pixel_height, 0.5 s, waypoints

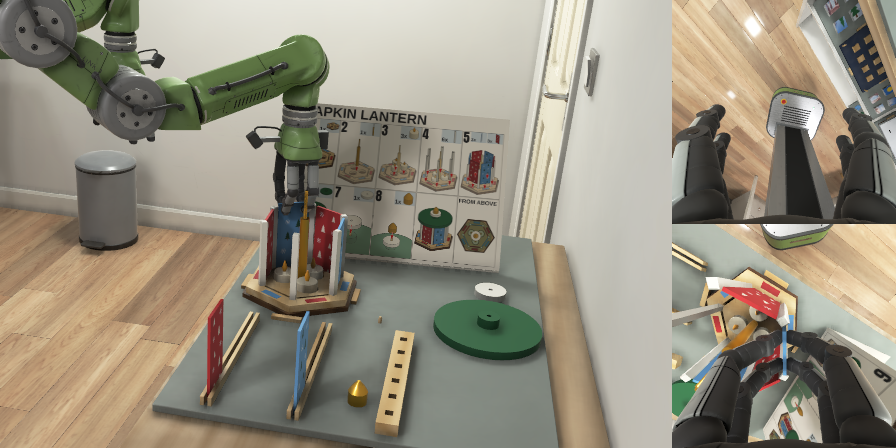R -40 505 1335, -1 100 0, -36 0 93, 0, tips 18 -6 146, 18 8 146, -18 7 147, -18 -7 146. L -385 436 1523, 0 100 0, 66 0 -75, 126, tips 18 74 147, 18 -74 147, -18 -74 147, -18 74 147. Base. Camera 657, 3 37 93, 100 -7 0

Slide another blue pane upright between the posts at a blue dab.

R293208145500500500500t500513494i500482490m500480490r500519490 L122126222500501500500 B500500500
